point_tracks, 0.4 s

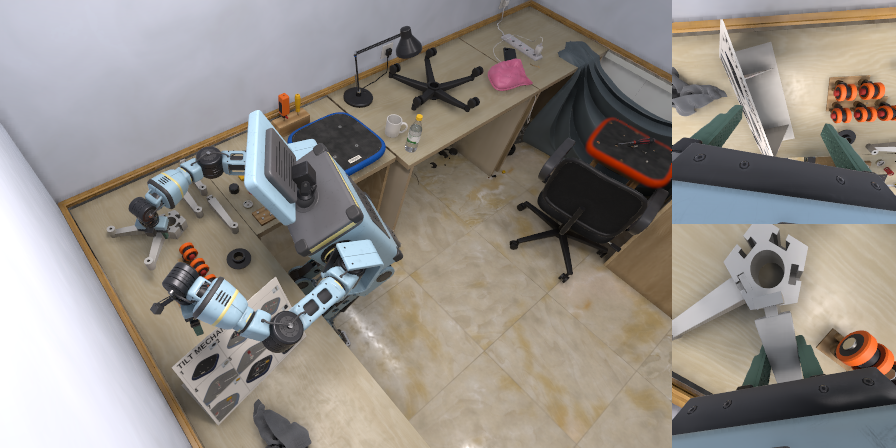R -696 45 1757, -5 46 88, 100 6 2, 33. L -422 270 1326, -7 59 80, -38 -76 53, 110. Base. Camera 2333, 7 -60 -80
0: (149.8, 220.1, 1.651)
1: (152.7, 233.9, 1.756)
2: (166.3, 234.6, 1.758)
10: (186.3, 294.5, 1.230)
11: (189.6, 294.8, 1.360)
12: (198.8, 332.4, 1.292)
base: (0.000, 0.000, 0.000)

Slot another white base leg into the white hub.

0: (150.3, 223.6, 1.673)
1: (157.7, 236.8, 1.780)
2: (162.6, 237.4, 1.779)
10: (186.3, 294.6, 1.230)
11: (189.7, 294.8, 1.360)
12: (198.9, 332.5, 1.292)
